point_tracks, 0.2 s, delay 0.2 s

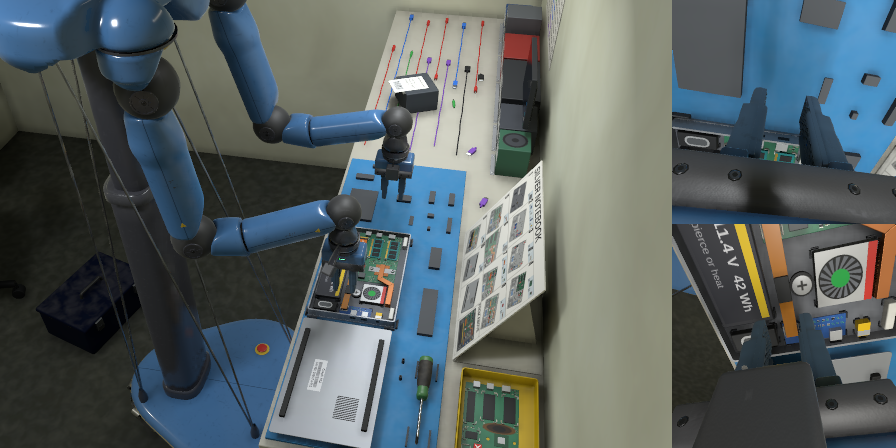R 20 140 1612, 2 74 67, 98 13 -16, 29. L 150 -81 1829, 1 74 67, 98 13 -16, 32. Base. Camera 1259, -1 -74 -67
0: (343.4, 246.3, 1.532)
1: (333.6, 282.0, 1.616)
2: (354.1, 284.9, 1.608)
10: (394.1, 155.5, 1.748)
11: (401.8, 193.5, 1.825)
12: (382.0, 191.0, 1.833)
base: (0.000, 0.000, 0.000)

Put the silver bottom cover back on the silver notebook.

0: (326.3, 272.3, 1.462)
1: (316.7, 308.4, 1.546)
2: (338.0, 311.6, 1.539)
10: (394.2, 155.5, 1.749)
11: (401.9, 193.5, 1.825)
12: (382.1, 191.0, 1.833)
